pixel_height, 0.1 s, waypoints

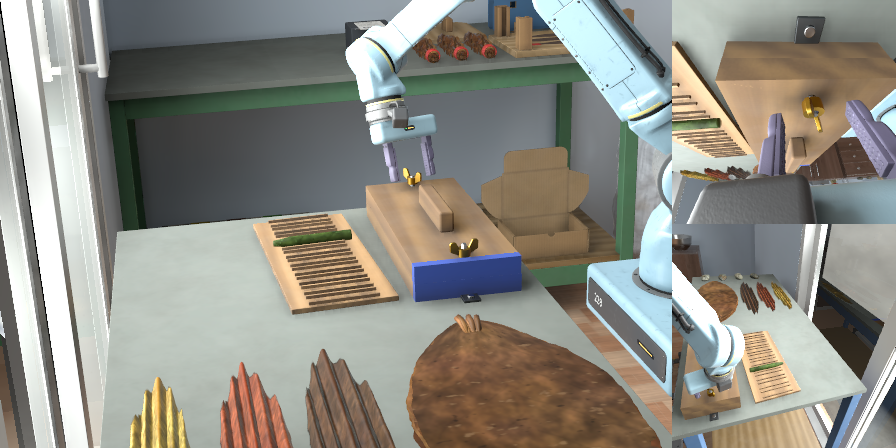R 75 550 1751, 14 94 -30, 92 0 40, 53. Camera 627, -2 34 94, 100 5 0

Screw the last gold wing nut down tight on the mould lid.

R399172080532478517499
